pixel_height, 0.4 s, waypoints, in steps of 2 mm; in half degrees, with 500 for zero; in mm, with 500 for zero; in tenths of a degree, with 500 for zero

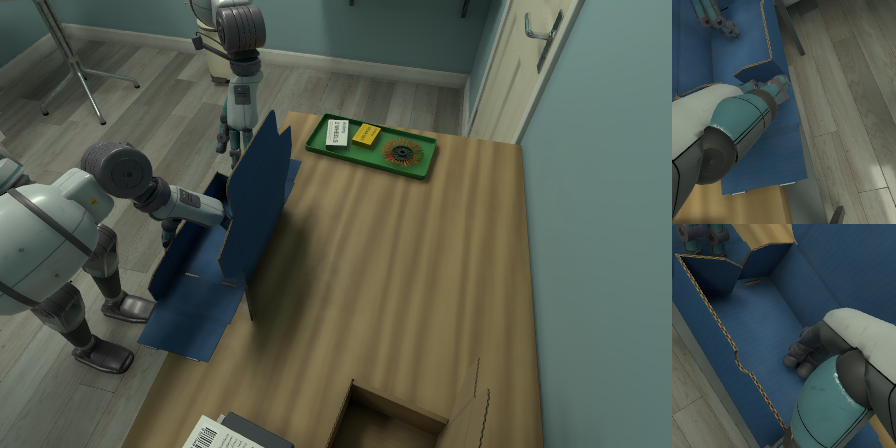R -274 695 501, -17 98 -8, 96 19 22, 100, tips 21 -2 153, 30 119 154, 6 116 154. L -212 657 815, -2 92 40, -3 -40 92, 35, tips 72 -128 92, 40 -178 119, 6 -189 126. Base. Camera 1529, 0 78 63, 100 0 0

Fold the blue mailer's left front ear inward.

R200247412498500505496t500502500i500495501m500500500 L241120426478478497501t501499500i499500500m500500500 B500500500
